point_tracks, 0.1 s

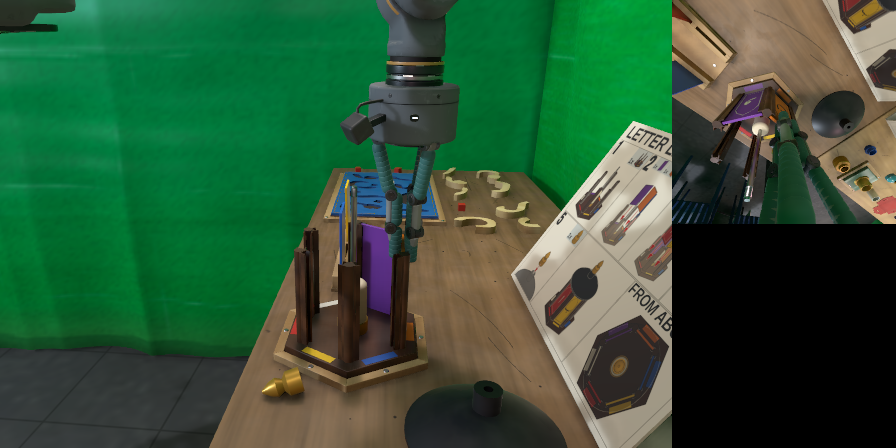R 86 30 643, 0 94 34, 99 4 -10, 8. Base. Camera 383, 0 -94 -34
0: (409.5, 152.3, 0.602)
1: (392.8, 246.9, 0.645)
2: (415.9, 247.9, 0.642)
base: (0.000, 0.000, 0.000)

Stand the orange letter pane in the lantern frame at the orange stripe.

0: (408.6, 153.8, 0.604)
1: (395.5, 248.4, 0.645)
2: (411.7, 249.1, 0.644)
